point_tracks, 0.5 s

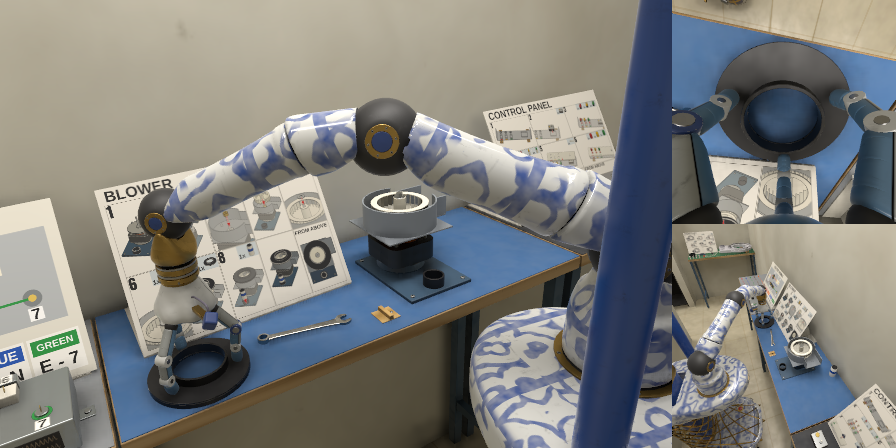R -223 217 813, 7 92 38, -98 13 -12, 108, tips 0 -62 147, 54 31 146, -54 31 147. Base. Camera 1351, -7 -92 -39
0: (182.2, 293.7, 0.767)
1: (236.2, 352.5, 0.821)
2: (154.9, 365.1, 0.806)
3: (0.000, -0.062, 0.147)
4: (0.054, 0.031, 0.146)
5: (-0.054, 0.031, 0.147)
base: (0.000, 0.000, 0.000)

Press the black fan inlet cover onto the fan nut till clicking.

0: (182.3, 294.4, 0.768)
1: (228.8, 354.3, 0.820)
2: (162.7, 364.5, 0.807)
3: (0.000, -0.048, 0.147)
4: (0.043, 0.025, 0.146)
5: (-0.043, 0.025, 0.147)
